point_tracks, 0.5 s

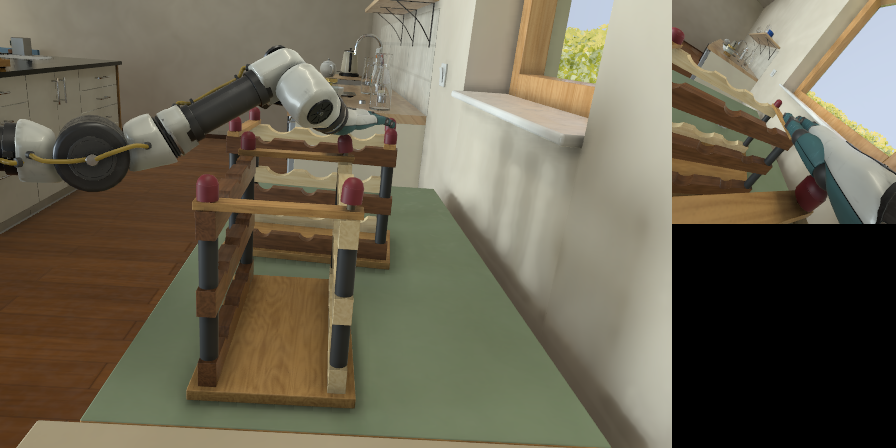R 27 -120 998, 17 72 68, 47 -66 59, 30, tips 56 103 75, 27 144 97, 4 153 102, -18 145 98, -40 122 85. Base. Camera 455, 7 -95 -32
0: (339.0, 101.6, 0.916)
1: (343.2, 166.1, 0.983)
2: (355.4, 150.1, 1.012)
3: (0.056, 0.103, 0.075)
4: (0.027, 0.144, 0.097)
5: (0.004, 0.153, 0.102)
6: (-0.018, 0.145, 0.098)
7: (-0.040, 0.122, 0.085)
base: (0.000, 0.000, 0.000)

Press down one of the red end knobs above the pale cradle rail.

0: (336.0, 116.3, 0.923)
1: (340.0, 178.9, 0.991)
2: (352.3, 162.6, 1.020)
4: (0.027, 0.143, 0.096)
